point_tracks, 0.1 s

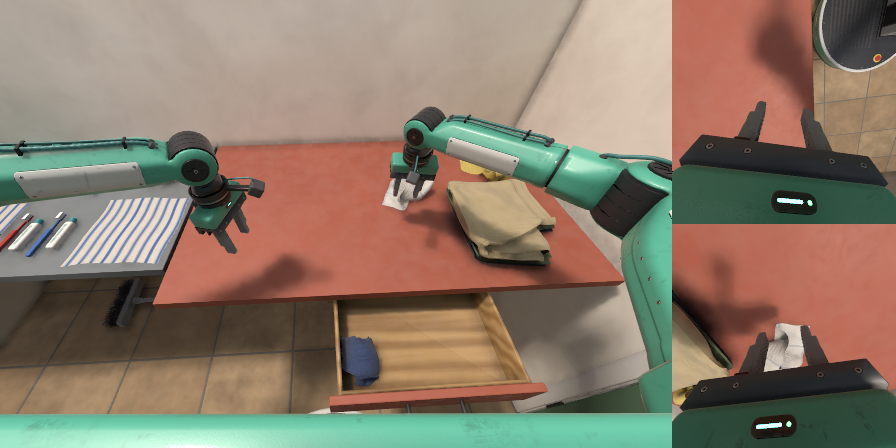R 196 -90 759, 1 57 82, -99 -8 7, 45. L -220 31 600, 9 67 74, -25 73 -64, 49. Base. Head 0 48. Camera 1442, 0 -67 -75
0: (414.5, 158.3, 0.661)
1: (416.4, 191.9, 0.757)
2: (393.1, 190.2, 0.761)
10: (213.9, 197.1, 0.511)
11: (228.6, 249.3, 0.578)
12: (243.5, 225.7, 0.621)
base: (0.000, 0.000, 0.000)
head: (-0.001, 0.839)

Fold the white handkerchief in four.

0: (408.5, 158.5, 0.681)
1: (410.2, 189.7, 0.781)
2: (387.7, 189.9, 0.780)
10: (214.0, 197.1, 0.511)
11: (228.7, 249.3, 0.578)
12: (243.6, 225.7, 0.621)
head: (-0.003, 0.839)
